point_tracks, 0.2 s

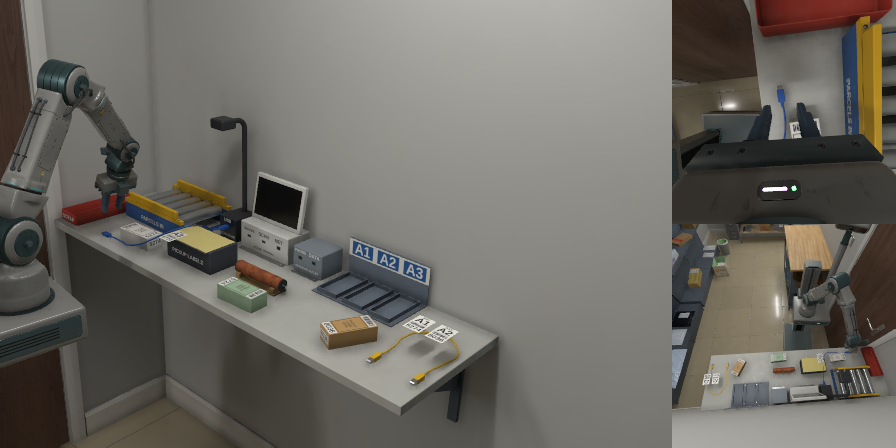R -672 -53 2180, -33 74 59, 68 -25 69, 36. Base. Camera 913, 5 -92 -38
0: (116.8, 173.9, 2.110)
1: (102.4, 207.4, 2.161)
2: (119.0, 203.1, 2.200)
base: (0.000, 0.000, 0.000)

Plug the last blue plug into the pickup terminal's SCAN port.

0: (112.3, 177.4, 2.121)
1: (97.3, 210.5, 2.171)
2: (113.3, 205.7, 2.211)
